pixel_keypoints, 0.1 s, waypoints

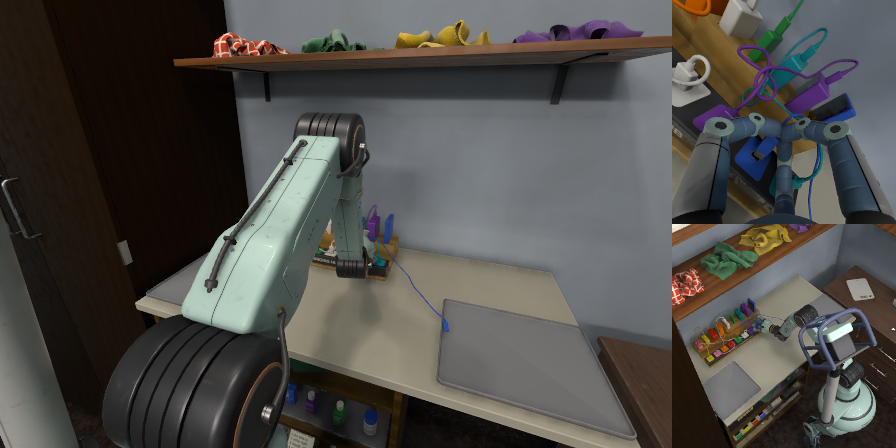R 89 66 1002, 19 -14 97, 95 -22 -22, 3, tips 0 -12 133, 2 2 132, -12 7 131. Base. Camera 551, 0 -92 -40

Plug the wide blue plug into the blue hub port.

R521541503523530502528529504t500505497i496496496m504497498 B500499500
